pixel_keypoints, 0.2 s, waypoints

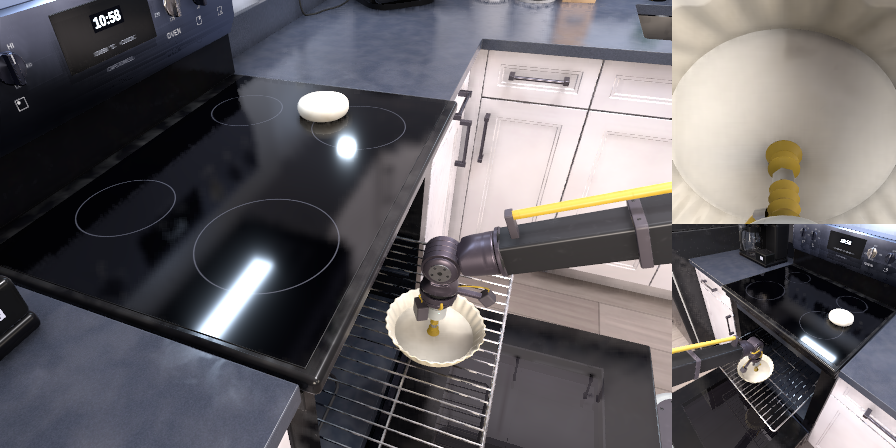R 195 215 953, 4 79 62, 11 61 -79, 0. Camera 1360, -4 -78 -62

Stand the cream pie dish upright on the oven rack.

R601599503594654502597666502
